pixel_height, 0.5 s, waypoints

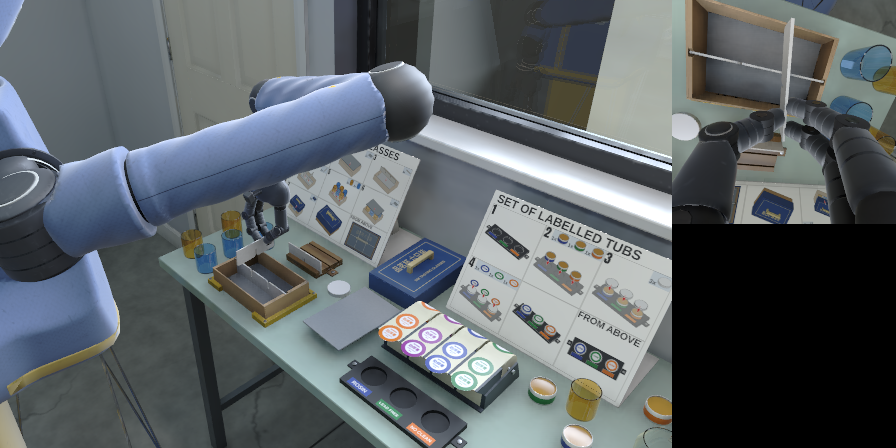R -182 805 1248, -15 99 2, -78 -13 61, 0, tips 0 -10 176, 15 10 177, -15 10 178. Base. Camera 931, -1 53 85, 100 1 0

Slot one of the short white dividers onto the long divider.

R260243107499518501500t500522488i500484492m500483492 B500500500
